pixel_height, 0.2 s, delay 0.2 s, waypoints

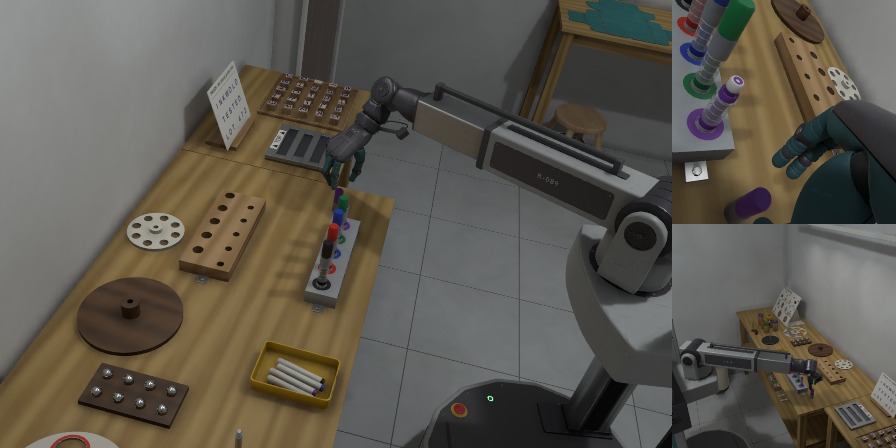R 136 928 1323, 1 100 0, -82 1 -57, 43, tips 15 18 122, 23 76 123, 6 76 123, -9 32 78, -18 32 70. Camera 1021, 8 62 78, 99 -13 0

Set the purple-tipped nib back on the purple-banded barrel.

R340186074500500500504t500499500i500503500m500502500r500500500l500501501
